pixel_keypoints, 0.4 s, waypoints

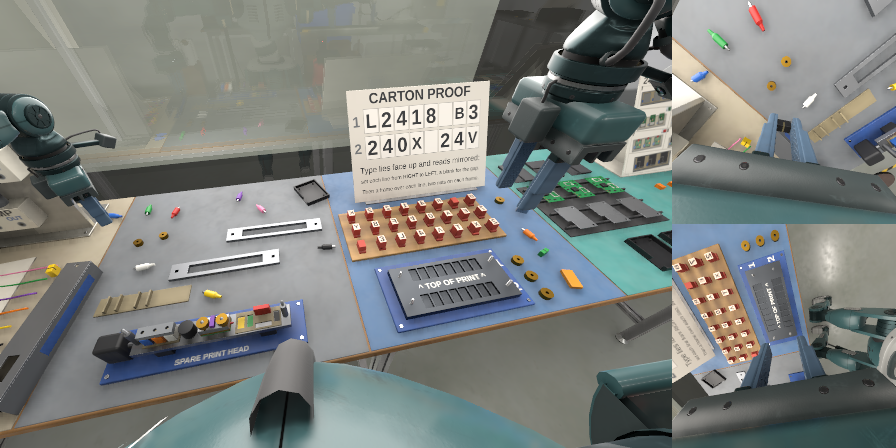R 239 -46 347, 0 70 71, 16 70 -70, 36. L -487 -16 547, -1 71 70, 70 50 -50, 19. Base. Head -8 45. Camera 1306, 0 -71 -71

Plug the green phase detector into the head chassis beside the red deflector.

R737303501 L226413505268491511266483494 B493483529
